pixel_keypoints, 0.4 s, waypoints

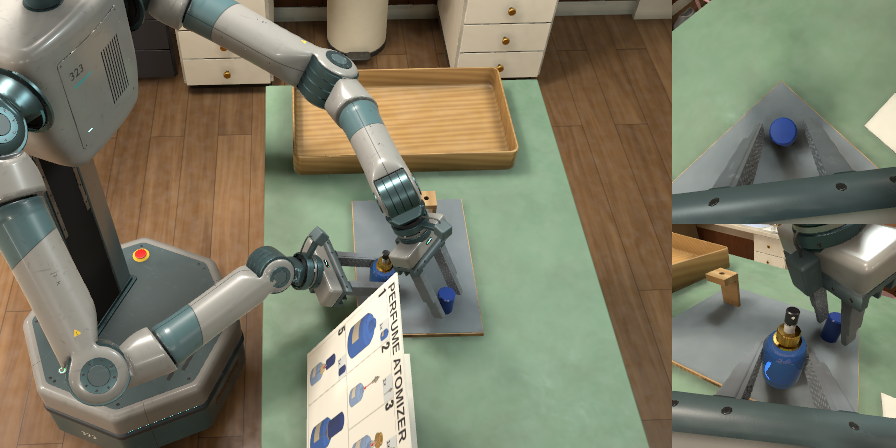R 97 100 1592, 83 7 56, 33 73 -59, 55. L 213 146 1564, 40 77 49, -58 63 -52, 56. Base. Camera 1342, 1 -63 -77

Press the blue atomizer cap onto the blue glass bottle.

R498572500542557499554595502 L588542500603623506613602494
